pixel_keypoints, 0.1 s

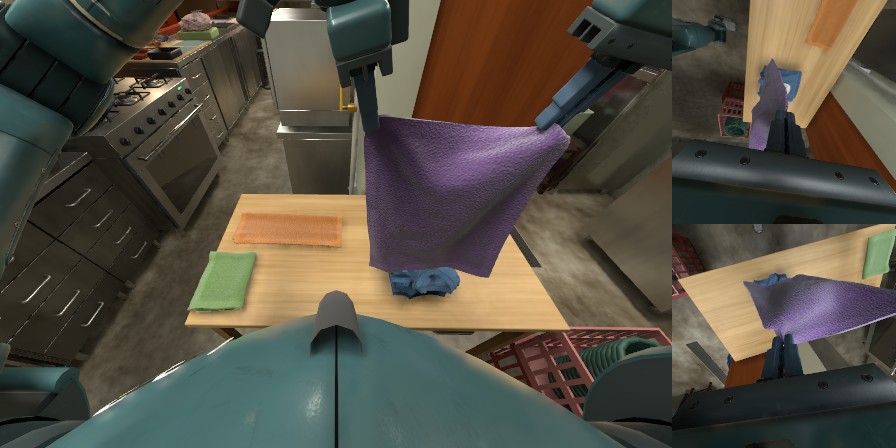R 279 -135 288, -17 52 84, -99 -12 -13, 4. L 43 -137 288, 25 50 83, -5 -85 53, 2. Base. Head 0 49. Camera 1428, 0 -66 -75

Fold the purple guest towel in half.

R853149499724344500706338498 L515152499532334495533346503 B503532500 E500500
